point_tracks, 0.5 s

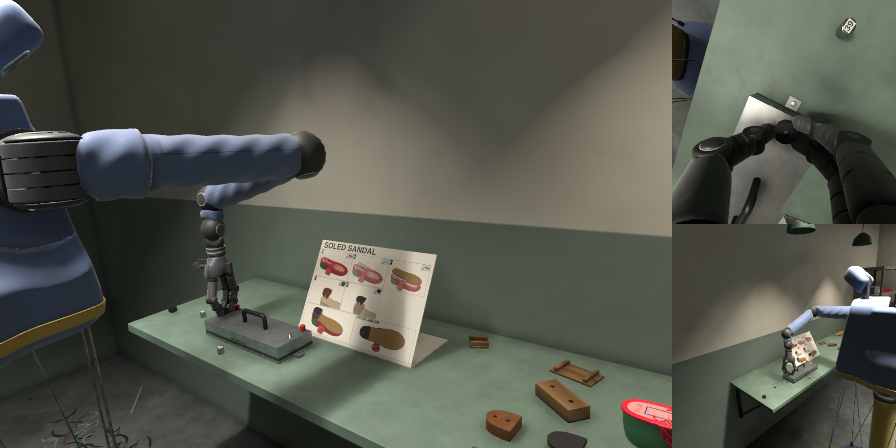R -367 272 1552, 8 98 19, 33 -21 92, 20, tips 0 -23 177, 15 20 178, -15 21 179. Base. Camera 620, -8 -98 -20
0: (217.9, 271.1, 1.528)
1: (219.1, 308.7, 1.533)
2: (225.9, 304.2, 1.570)
3: (0.000, -0.023, 0.177)
4: (0.015, 0.020, 0.178)
5: (-0.015, 0.021, 0.179)
base: (0.000, 0.000, 0.000)

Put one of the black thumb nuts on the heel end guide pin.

0: (217.9, 268.4, 1.526)
1: (223.9, 306.0, 1.527)
2: (221.3, 301.5, 1.571)
3: (0.000, -0.027, 0.177)
4: (0.015, 0.024, 0.178)
5: (-0.015, 0.025, 0.179)
